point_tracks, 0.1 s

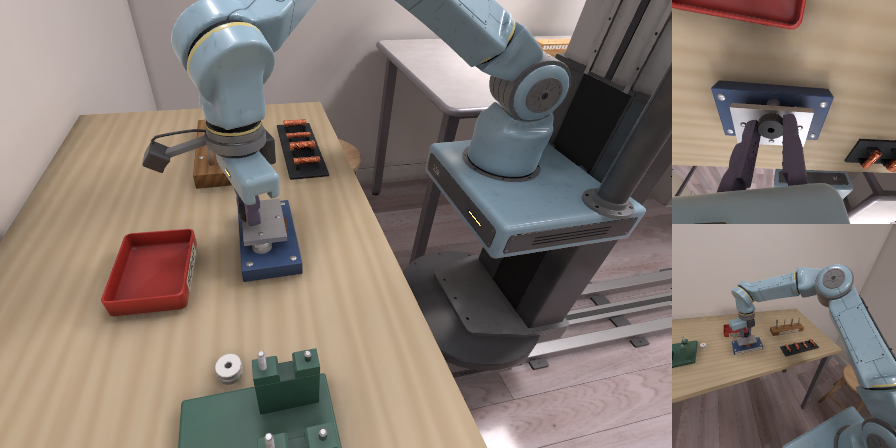R -123 -28 520, -5 76 65, -51 -58 64, 24. Base. Camera 384, 4 -76 -64
0: (232.6, 119.1, 0.442)
1: (250.0, 211.6, 0.506)
2: (238.2, 193.7, 0.534)
base: (0.000, 0.000, 0.000)

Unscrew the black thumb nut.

0: (232.7, 116.6, 0.440)
1: (249.0, 208.4, 0.506)
2: (239.4, 193.9, 0.529)
